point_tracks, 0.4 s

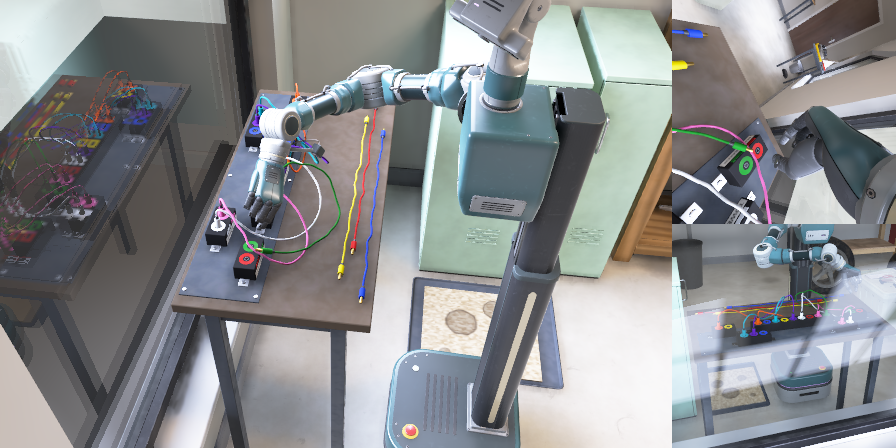R -173 -8 1429, -41 74 54, 16 64 -75, 9, tips 15 30 124, 15 64 125, 7 43 75, -10 40 66, -21 39 60. Base. Camera 1120, 0 -73 -69
0: (278.1, 178.8, 1.365)
1: (258.5, 215.5, 1.440)
2: (259.4, 223.5, 1.418)
3: (0.015, 0.030, 0.124)
4: (0.015, 0.064, 0.125)
5: (0.007, 0.043, 0.075)
6: (-0.010, 0.040, 0.066)
7: (-0.021, 0.039, 0.060)
base: (0.000, 0.000, 0.000)

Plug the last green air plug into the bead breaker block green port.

0: (291.8, 185.8, 1.405)
1: (262.9, 222.2, 1.459)
2: (265.4, 229.5, 1.437)
3: (0.015, 0.029, 0.124)
5: (0.006, 0.043, 0.074)
6: (-0.010, 0.041, 0.066)
7: (-0.021, 0.039, 0.059)
